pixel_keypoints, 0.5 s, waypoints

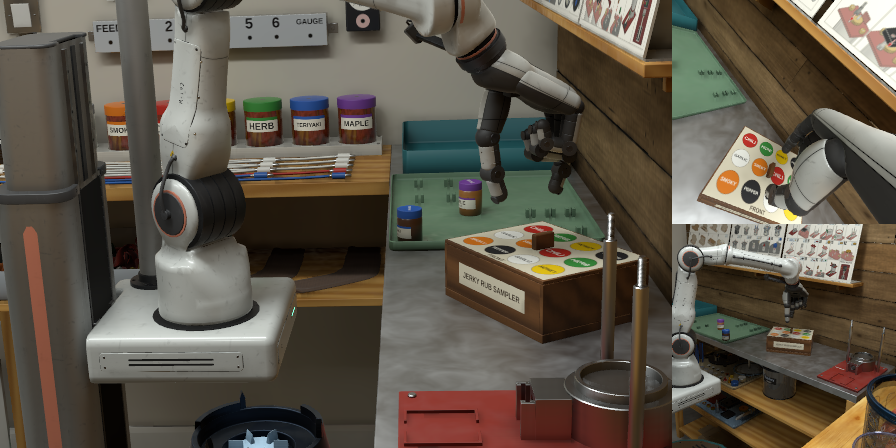R 257 -53 1421, 5 96 28, 93 -14 33, 41, tips 22 23 176, 21 109 178, 9 62 100, -14 58 88, -31 56 80. Base. Camera 509, -4 -96 -26

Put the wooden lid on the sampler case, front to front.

R640261497616397502664393491t499499500i500501500m500500505r500499505l501500504 B501500500
